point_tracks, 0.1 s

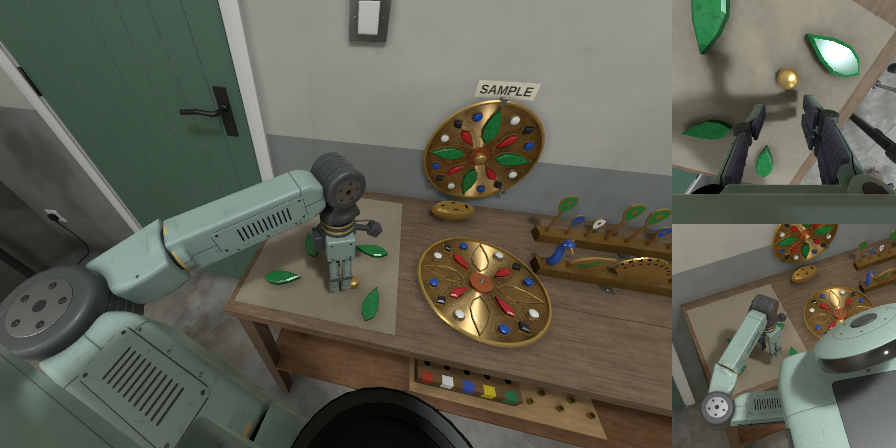R 4 108 568, 1 72 70, 17 69 -71, 47. Base. Camera 1307, 0 -72 -70
0: (336.6, 234.4, 0.484)
1: (334.3, 259.3, 0.592)
2: (339.5, 283.9, 0.544)
base: (0.000, 0.000, 0.000)

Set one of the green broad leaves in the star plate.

0: (310.3, 232.6, 0.488)
1: (313.0, 257.6, 0.596)
2: (314.7, 282.0, 0.548)
